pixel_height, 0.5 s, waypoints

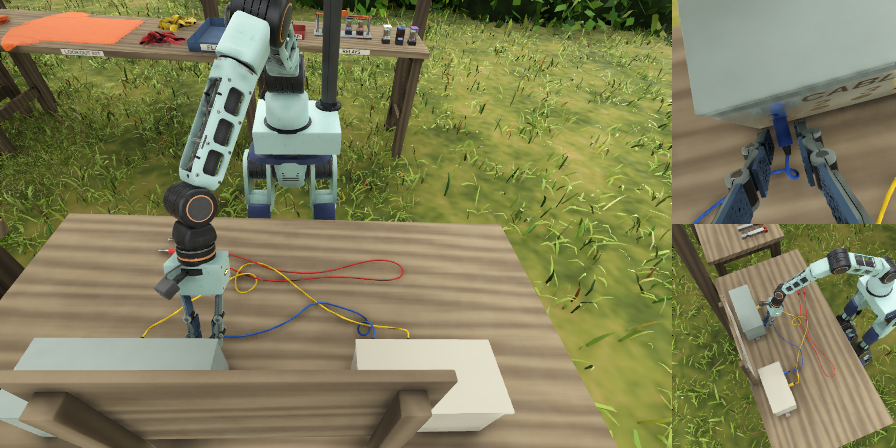R -216 630 285, 1 91 -41, -100 0 -2, 27. Base. Camera 697, 4 71 70, 100 -6 0

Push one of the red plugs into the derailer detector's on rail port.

R202317098500525500500 B500500500
